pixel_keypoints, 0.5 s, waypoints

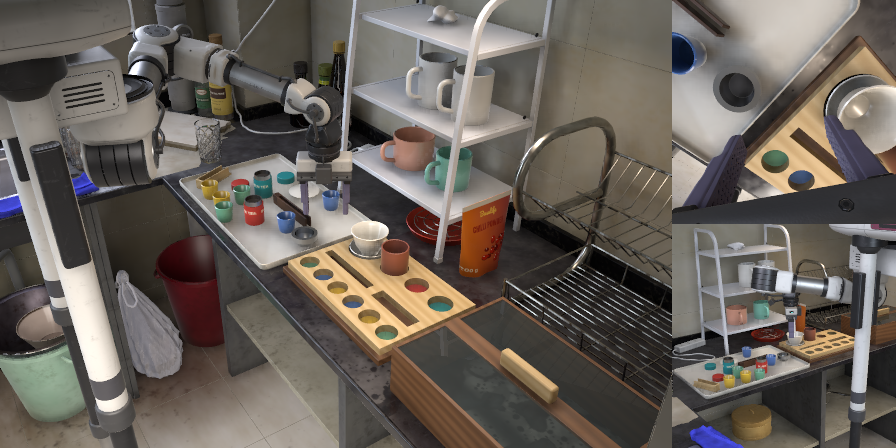R -21 -34 1367, 2 86 51, 100 0 -4, 71. Base. Camera 784, -1 -86 -51

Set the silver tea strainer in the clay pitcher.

R465421543446494540489493543 B500500500
